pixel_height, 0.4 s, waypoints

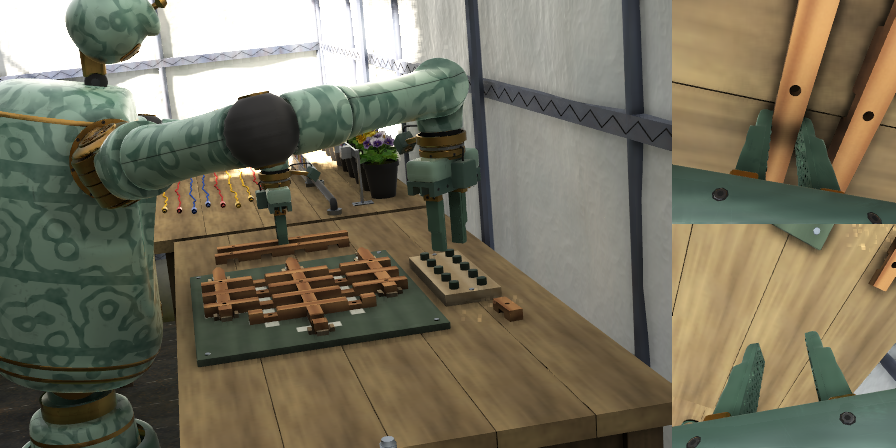R 125 360 1399, 0 100 0, 67 0 74, 37. L -166 512 2107, 0 100 1, 15 1 -99, 21. Base. Camera 515, -2 23 97, 99 10 0

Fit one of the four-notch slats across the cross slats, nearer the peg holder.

R448237155 L281228031500498500479 B500500500
